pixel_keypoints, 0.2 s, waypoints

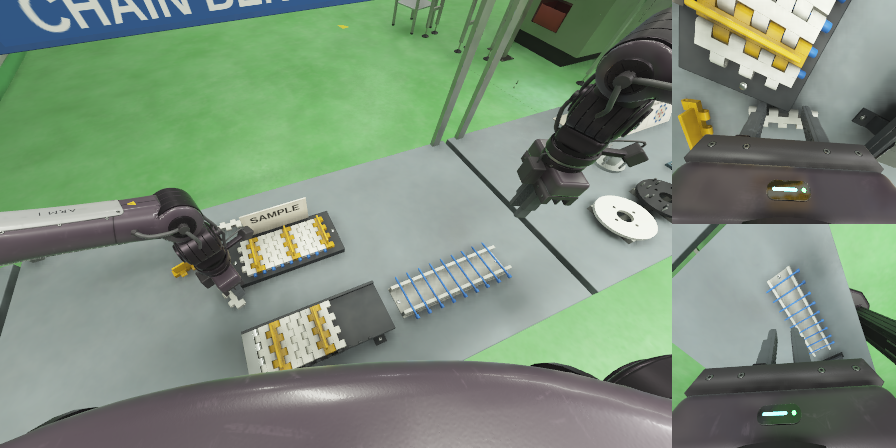R 366 -35 530, 0 57 82, -9 82 -57, 19. L -257 153 670, 0 56 83, 67 61 -42, 50. Base. Camera 665, 0 -56 -83

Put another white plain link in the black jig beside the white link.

R723404500 L382560514406606512392577511
